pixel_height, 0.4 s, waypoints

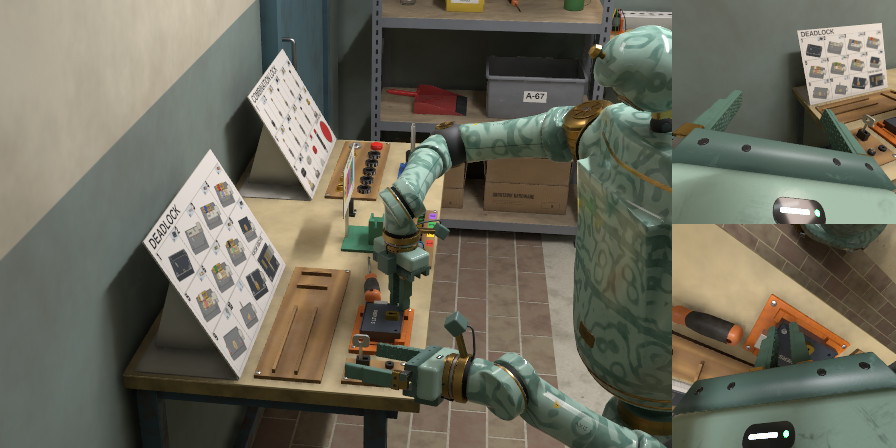R 117 927 1547, 0 100 0, 60 0 -80, 16. L 45 787 1145, -91 7 41, 41 30 86, 110. Base. Camera 966, 0 44 90, 100 1 0

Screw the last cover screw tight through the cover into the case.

R398294064500466500500 B500500500
